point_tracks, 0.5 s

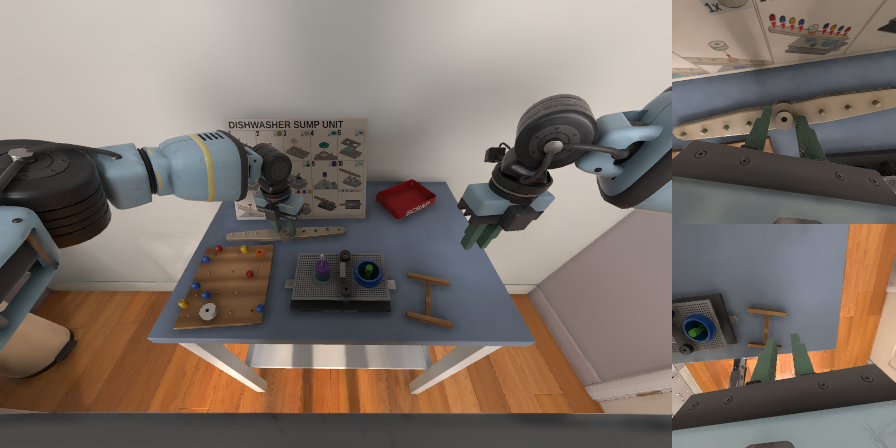R 262 33 422, 0 70 72, 99 -8 8, 21. L -141 16 627, -1 69 72, 94 25 -23, 35. Base. Head 0 46. Camera 489, 0 -69 -72
0: (510.1, 189.3, 0.336)
1: (464.0, 241.4, 0.420)
2: (484.4, 239.6, 0.423)
10: (276.7, 195.1, 0.541)
11: (293.3, 231.2, 0.621)
12: (275.9, 226.2, 0.634)
base: (0.000, 0.000, 0.000)
head: (0.001, 0.803)

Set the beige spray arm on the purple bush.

0: (510.1, 189.5, 0.336)
1: (464.1, 241.6, 0.420)
2: (484.5, 239.8, 0.423)
10: (276.0, 191.5, 0.531)
11: (289.0, 227.5, 0.614)
12: (279.1, 224.7, 0.621)
head: (0.000, 0.802)
